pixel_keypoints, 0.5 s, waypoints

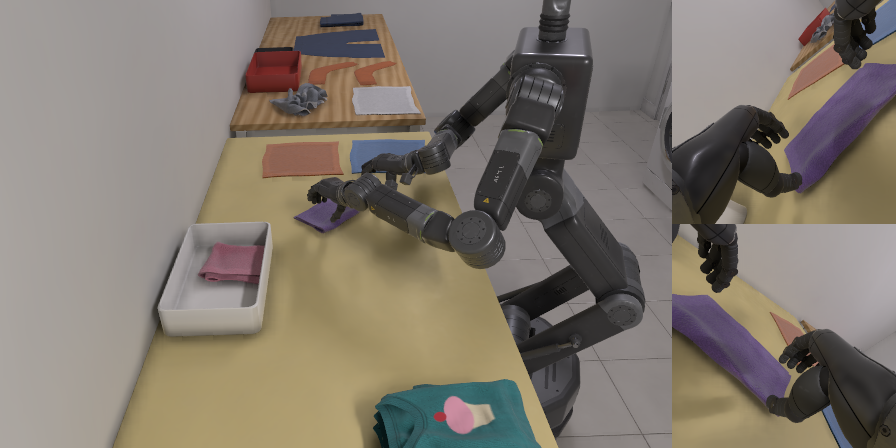R 110 -107 1592, -28 60 75, -78 -59 19, 48, tips 15 15 124, 21 78 126, 4 79 125, -12 79 122, -28 80 109. L -20 -42 1493, -27 60 75, 44 78 -46, 52, tips 15 -14 125, 21 -80 126, 4 -81 125, -12 -80 122, -28 -83 109. Base. Camera 823, -3 -85 -53

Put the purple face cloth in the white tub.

R547330554549390539525380536t500499500i500501500m500501500r500501500l500502500 L498388511506455500478436497t500510500i500491500m500491500r500490500l500492500 B500500500
